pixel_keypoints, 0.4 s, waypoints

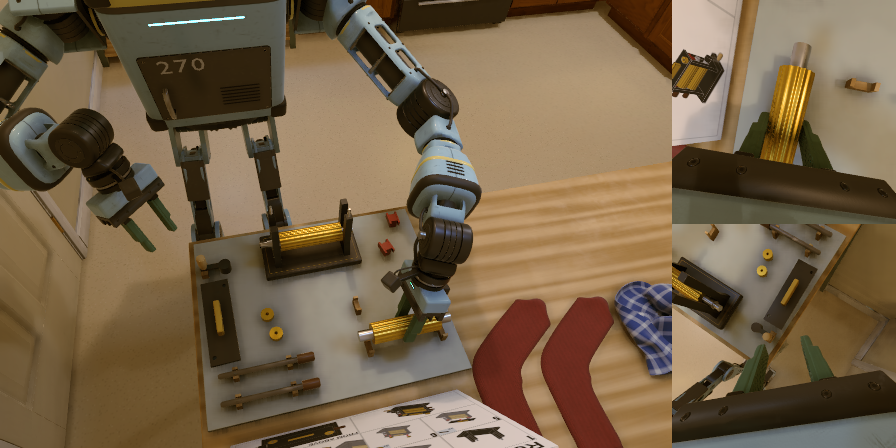R -319 20 829, 33 73 60, -51 67 -53, 44. L 132 195 875, -24 80 55, -24 -59 77, 38. Base. Camera 872, 4 -59 -80

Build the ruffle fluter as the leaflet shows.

R283438501 L540471484521545469524556502 B500500500
